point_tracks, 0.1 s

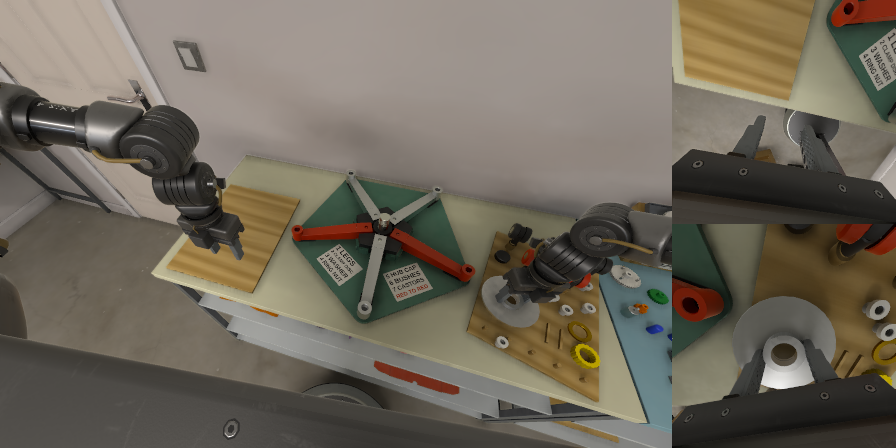R 457 191 672, 0 62 79, 100 2 -2, 53. L -250 62 597, -1 62 79, 96 22 -16, 51. Base. Head 9 52. Camera 711, 0 -62 -79
0: (540.6, 275.6, 0.578)
1: (497.5, 296.5, 0.673)
2: (526.0, 297.2, 0.672)
10: (205.9, 216.5, 0.503)
11: (239.9, 253.5, 0.591)
12: (212.4, 246.3, 0.603)
base: (0.000, 0.000, 0.000)
head: (0.161, 0.907)

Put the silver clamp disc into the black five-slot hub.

0: (532.3, 253.6, 0.556)
1: (491.6, 279.1, 0.650)
2: (515.6, 278.3, 0.651)
10: (205.3, 216.6, 0.503)
11: (239.5, 253.6, 0.591)
12: (212.0, 246.4, 0.603)
